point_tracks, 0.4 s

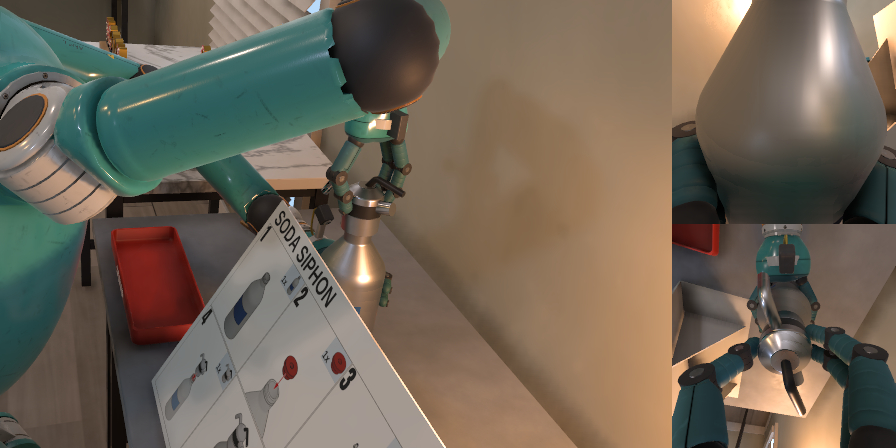R 36 -33 936, -14 88 45, 76 -20 62, 42, tips 0 -30 145, 12 28 146, -12 30 147. L 38 104 981, 61 49 -62, -77 19 -61, 66, tips 0 48 144, 12 -34 145, -12 -35 145. Base. Camera 646, 15 -88 -46
0: (377.2, 111.7, 0.882)
1: (344.8, 202.2, 0.917)
2: (379.3, 193.8, 0.956)
3: (0.000, -0.030, 0.145)
4: (0.012, 0.028, 0.146)
5: (-0.012, 0.030, 0.147)
10: (311.3, 253.0, 1.055)
11: (338.8, 305.8, 0.955)
12: (384.8, 290.3, 1.007)
13: (0.000, 0.048, 0.144)
14: (0.012, -0.034, 0.145)
15: (-0.012, -0.035, 0.145)
base: (0.000, 0.000, 0.000)

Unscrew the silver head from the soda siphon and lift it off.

0: (379.1, 100.3, 0.875)
1: (356.5, 193.5, 0.910)
2: (371.7, 182.3, 0.949)
3: (0.000, -0.003, 0.135)
4: (0.012, 0.007, 0.139)
5: (-0.012, 0.007, 0.140)
10: (311.4, 252.8, 1.055)
11: (342.8, 304.6, 0.959)
12: (380.8, 292.0, 1.002)
13: (0.000, 0.024, 0.142)
14: (0.012, -0.017, 0.143)
15: (-0.012, -0.016, 0.142)
